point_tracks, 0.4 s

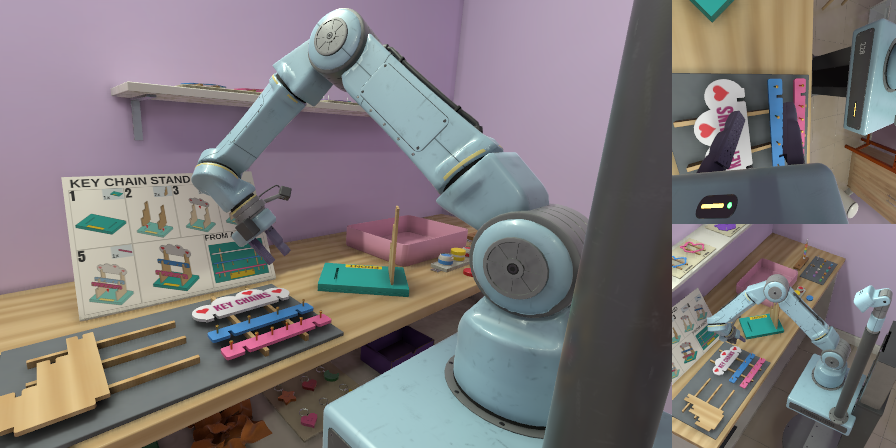R -109 52 735, 62 77 17, 66 -39 -65, 47. Base. Camera 1151, 3 -97 -24
0: (242.2, 202.6, 0.715)
1: (272.4, 254.3, 0.756)
2: (290.9, 243.0, 0.713)
base: (0.000, 0.000, 0.000)

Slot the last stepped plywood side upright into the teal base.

0: (186.6, 212.3, 0.662)
1: (203.4, 276.6, 0.684)
2: (233.7, 262.5, 0.674)
